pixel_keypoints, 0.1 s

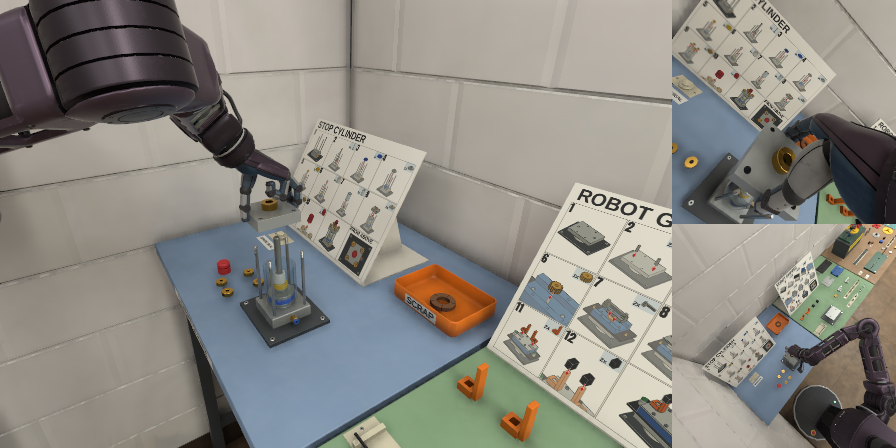R -113 -25 671, 0 90 44, 83 -24 50, 73, tips 13 -3 104, 20 83 105, 5 83 105, -8 35 47, -18 35 43. Base. Camera 1328, -1 -90 -44

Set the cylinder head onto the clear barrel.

R434388486418501492460484481t500520501i500490501m500491500r500500501l501499501 B500500500
